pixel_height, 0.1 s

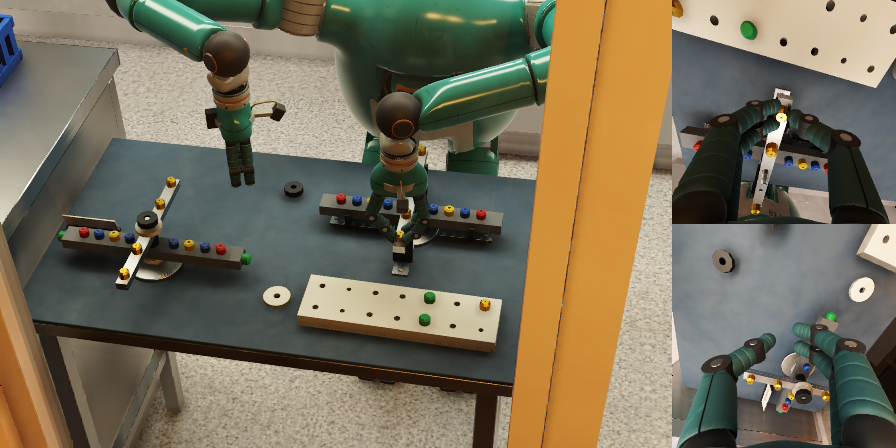R -202 1152 1437, 0 100 0, 15 0 -99, 18, tips 0 -18 145, 12 17 146, -12 18 147. L 59 1204 1333, 0 100 0, -100 0 2, 6, tips 0 12 144, 12 -11 146, -12 -12 146. Base. Camera 1303, -2 66 75, 100 4 0

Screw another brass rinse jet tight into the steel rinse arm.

R240171152t500501500i500500500m500500500 L398230099500556500494t500487494i500511496m500510496 B500500500
